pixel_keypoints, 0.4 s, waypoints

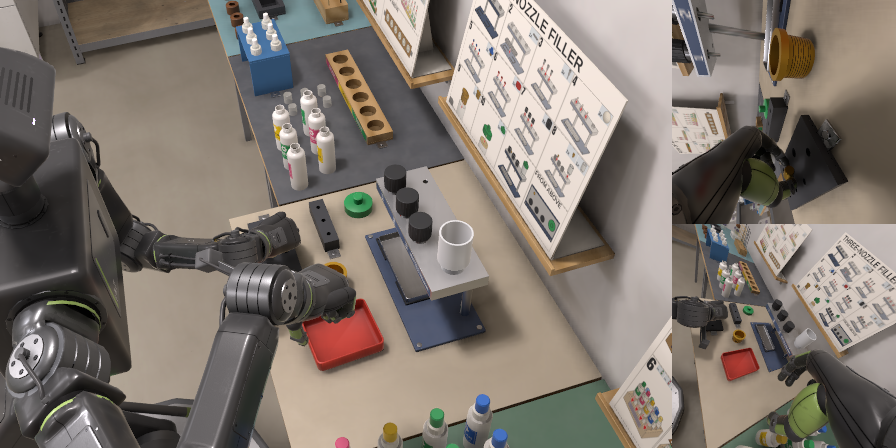R -29 137 1007, 4 68 74, 56 -63 54, 45, tips 15 17 124, 24 77 125, 7 77 125, -10 40 65, -21 39 59. L -128 35 1500, -28 1 96, -90 35 -26, 8, tips 15 -31 125, 16 -65 125, 6 -43 74, -10 -40 66, -21 -39 59. Base. Camera 1151, -5 -67 -74

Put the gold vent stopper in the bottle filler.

R473564500464671499493619501t500500500i500500500m500501500r500500500l500500500 L450525500433526501443521499t500497500i500503500m500500500r500500500l500500500 B500500500
